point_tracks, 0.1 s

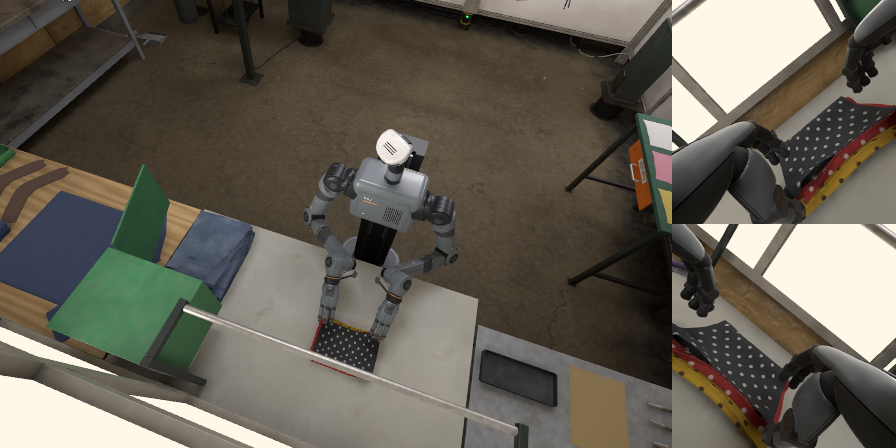R -24 375 1393, -11 79 60, -17 58 -80, 59, tips 17 9 124, 27 84 125, 6 85 125, -16 84 121. L 167 425 1373, -21 75 62, 36 -53 77, 59, tips 17 -9 123, 27 -84 125, 6 -84 125, -16 -85 121. Base. Camera 2290, 5 -51 -86
0: (332.0, 293.5, 1.321)
1: (330.9, 305.3, 1.424)
2: (327.4, 320.3, 1.361)
3: (0.017, 0.009, 0.124)
4: (0.027, 0.084, 0.125)
5: (0.006, 0.085, 0.125)
6: (-0.016, 0.084, 0.121)
10: (384.1, 308.7, 1.299)
11: (377.8, 318.8, 1.404)
12: (372.7, 333.5, 1.343)
13: (0.017, -0.009, 0.123)
14: (0.027, -0.084, 0.125)
15: (0.006, -0.084, 0.125)
16: (-0.016, -0.085, 0.121)
base: (0.000, 0.000, 0.000)

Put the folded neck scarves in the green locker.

0: (332.0, 295.6, 1.304)
1: (331.3, 304.4, 1.414)
2: (327.4, 320.5, 1.356)
6: (-0.016, 0.085, 0.121)
10: (382.5, 310.7, 1.283)
11: (377.4, 317.8, 1.394)
12: (372.1, 334.0, 1.339)
15: (0.006, -0.085, 0.125)
